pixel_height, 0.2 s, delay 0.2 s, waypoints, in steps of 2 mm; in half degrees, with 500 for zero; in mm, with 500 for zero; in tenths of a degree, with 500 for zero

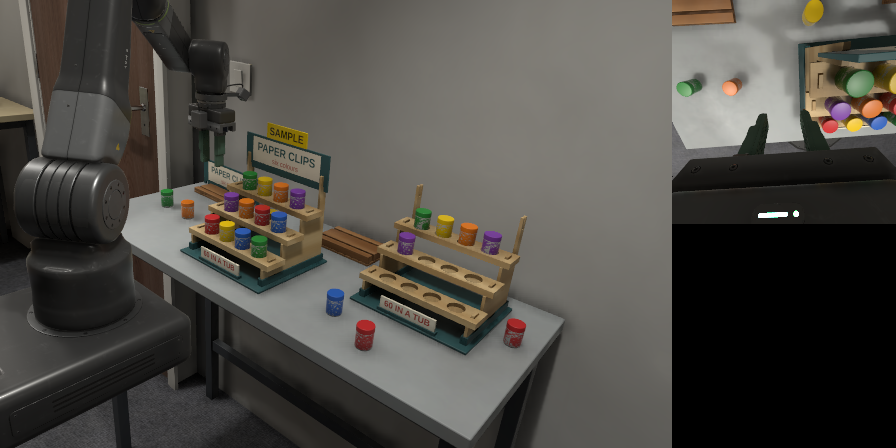R -259 350 1179, 1 100 0, 78 -1 -63, 40. Base. Camera 1358, 3 38 92, 100 -9 0

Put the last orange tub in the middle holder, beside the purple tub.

R200163491501500501500 B500500500
